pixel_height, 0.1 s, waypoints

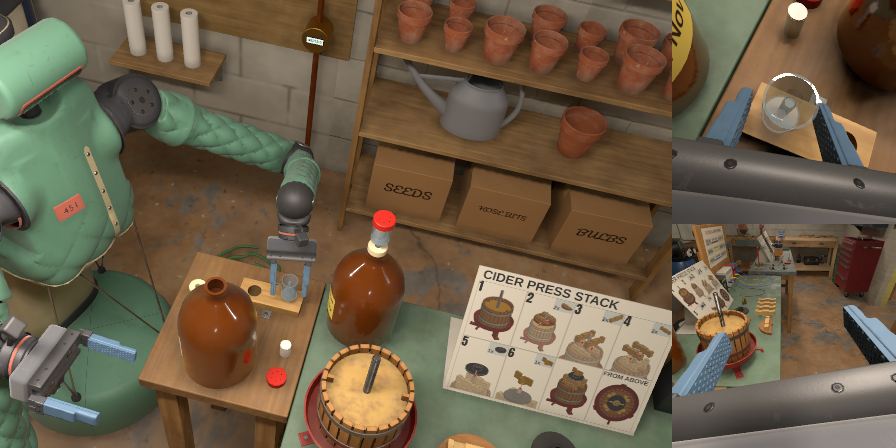R -234 893 431, 97 8 -23, -20 -24 -95, 110. L 22 1235 848, 0 73 -68, -100 0 0, 60. Camera 1294, 8 76 65, 99 -11 0

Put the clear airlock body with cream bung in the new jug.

R109383401 L288290058500500500454
